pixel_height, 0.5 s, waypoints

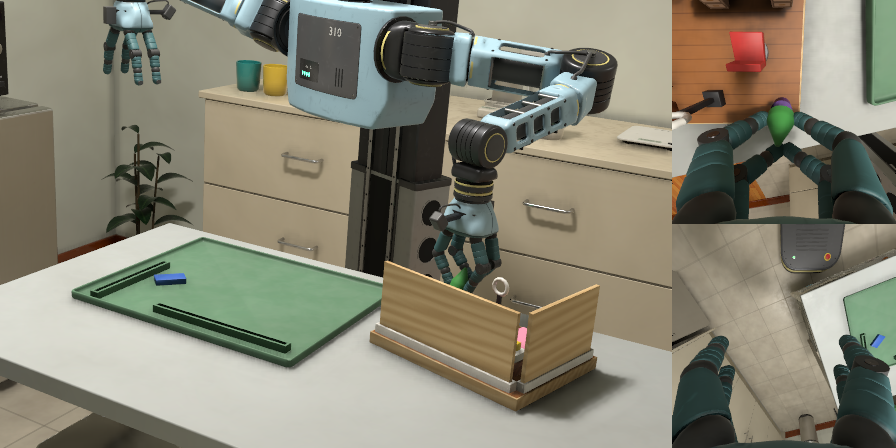R -374 283 1750, 0 100 0, 63 0 -78, 112, tips 19 -66 131, 19 66 131, -19 66 131, -19 -66 131. L 236 513 1349, 2 100 1, -69 1 72, 21, tips 19 15 130, 19 -22 131, -19 -6 128, -19 5 127. Base. Camera 577, 2 31 95, 100 -6 0

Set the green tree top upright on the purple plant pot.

R130071294500500500500 L461278064500476500485t500483493i500529487m500516491r500483490 B500500500
